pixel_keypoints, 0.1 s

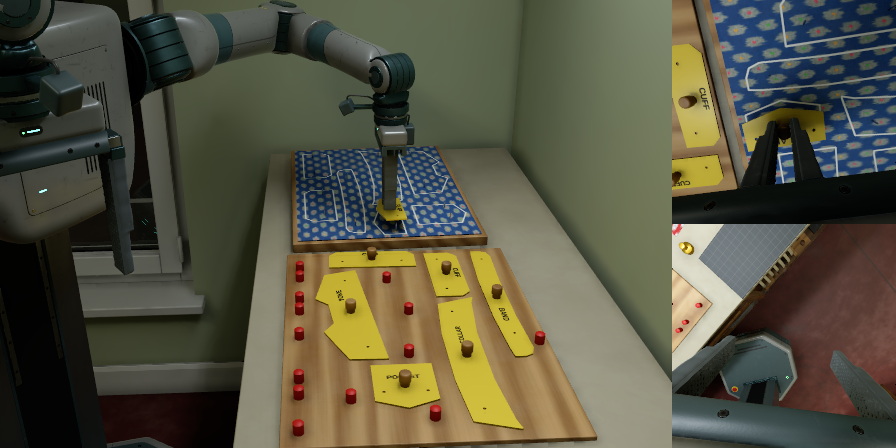R -265 53 716, 2 91 42, -79 27 -55, 128. L 106 -45 1535, 1 91 42, -6 -42 90, 16. Base. Camera 677, -2 -91 -42

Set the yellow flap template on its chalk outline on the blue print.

R194403500292549500140621500 L553382500550464496552470506 B500500500
